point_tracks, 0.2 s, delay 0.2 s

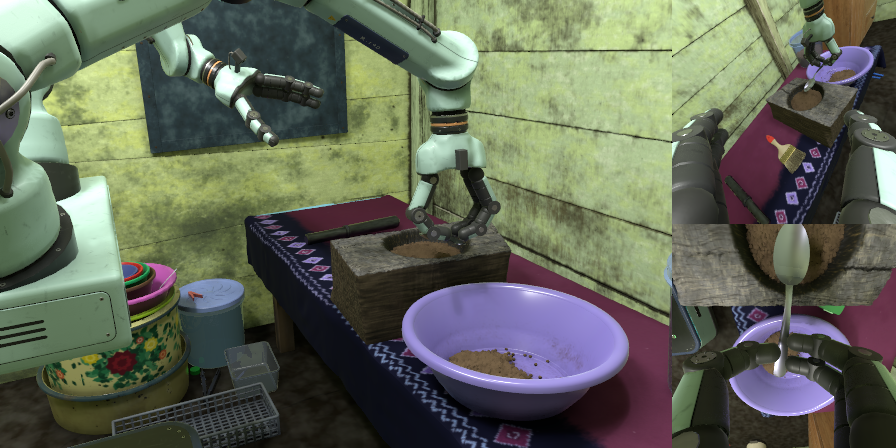R 196 23 959, 9 96 25, 97 -14 20, 6, tips 0 -16 158, 15 13 159, -15 13 160. L -90 -223 1188, 86 49 -13, -44 59 -67, 152, tips 0 92 177, 15 -91 178, -15 -91 178. Camera 519, -4 -95 -30
0: (449.8, 166.0, 0.929)
1: (445.4, 238.1, 0.957)
2: (459.7, 235.9, 0.962)
3: (0.000, -0.016, 0.158)
4: (0.015, 0.013, 0.159)
5: (-0.015, 0.013, 0.160)
10: (243.0, 88.6, 1.204)
11: (270.2, 135.7, 1.130)
12: (311.2, 96.6, 1.246)
13: (0.000, 0.092, 0.177)
14: (0.015, -0.091, 0.178)
15: (-0.015, -0.091, 0.178)

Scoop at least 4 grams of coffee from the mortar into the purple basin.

0: (449.4, 165.0, 0.921)
1: (446.5, 238.0, 0.947)
2: (458.7, 236.2, 0.951)
3: (0.000, -0.014, 0.158)
4: (0.015, 0.011, 0.159)
5: (-0.015, 0.010, 0.159)
10: (242.8, 88.5, 1.204)
11: (270.1, 135.7, 1.130)
12: (311.1, 96.6, 1.246)
